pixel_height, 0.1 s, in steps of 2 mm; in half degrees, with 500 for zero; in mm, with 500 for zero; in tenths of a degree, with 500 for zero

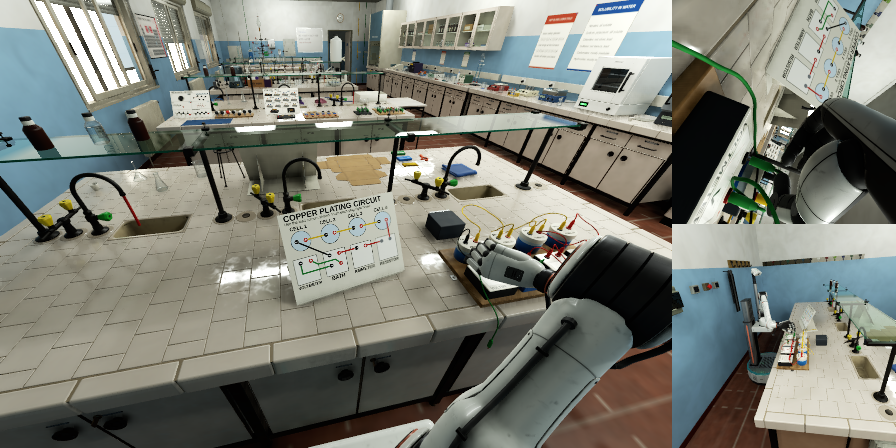R 498 578 626, 15 31 94, -98 -3 17, 3, tips 25 49 155, 25 85 157, 9 62 105, -14 57 94, -30 55 85. Base. Camera 1599, 0 58 81, 100 0 0

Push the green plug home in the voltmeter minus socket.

R482253510500500500499t500500500i500499500m500500500r500500500l500500500 B500500500
